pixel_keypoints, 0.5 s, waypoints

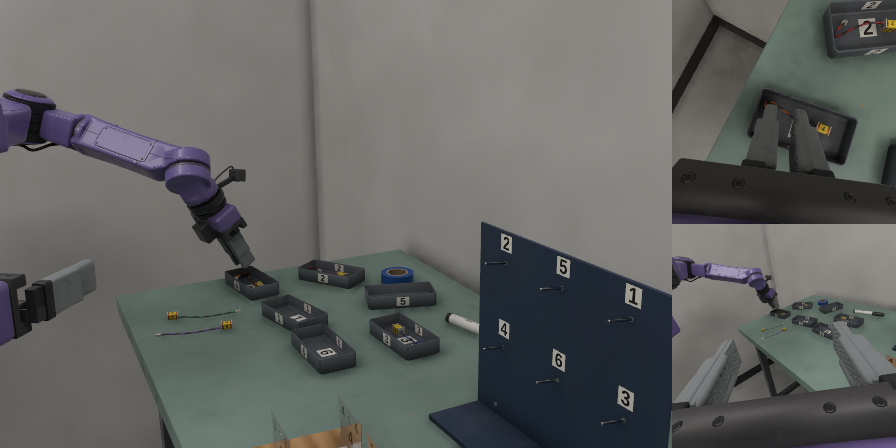R -277 48 708, 23 -20 95, 97 1 -23, 94. L -178 64 1473, 39 75 53, 65 18 -74, 17. Camera 510, -3 -96 -27

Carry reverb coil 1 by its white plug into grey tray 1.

R121640499 L368492428407581409401567426
